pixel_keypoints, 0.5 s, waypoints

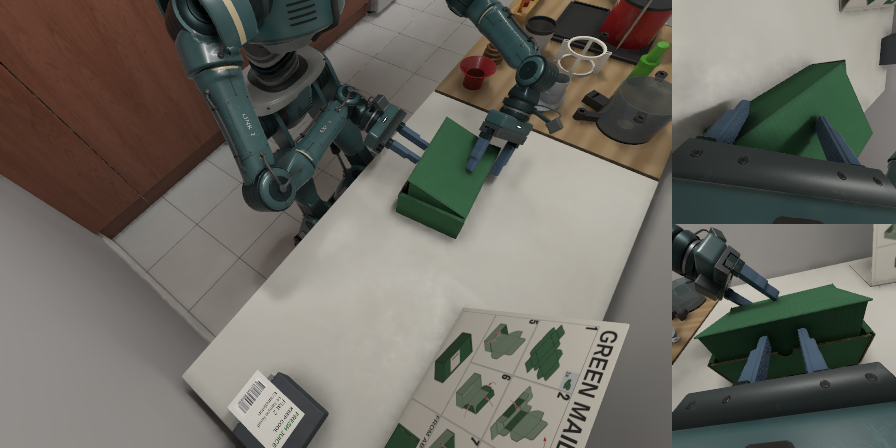R 196 -172 775, 83 56 -1, -52 76 -38, 37. L 345 -131 763, -32 84 44, -83 -2 -55, 88. Base. Camera 710, -8 -49 -87

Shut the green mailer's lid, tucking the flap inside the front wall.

R512368460558406461550424452 L670350527630421531655426523 B500500500
